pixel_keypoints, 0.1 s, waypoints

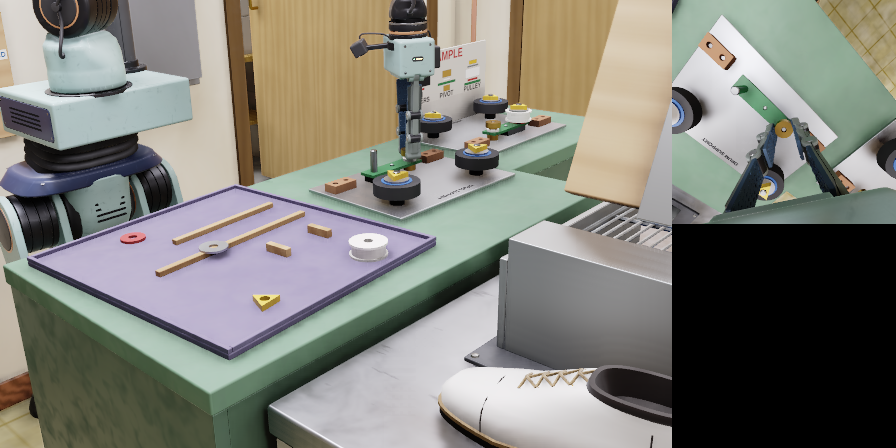R 127 -139 1352, 4 93 36, -23 -34 91, 27. Base. Camera 417, -4 -93 -36

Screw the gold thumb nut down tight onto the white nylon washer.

R571274500571381510573376491 B500500500
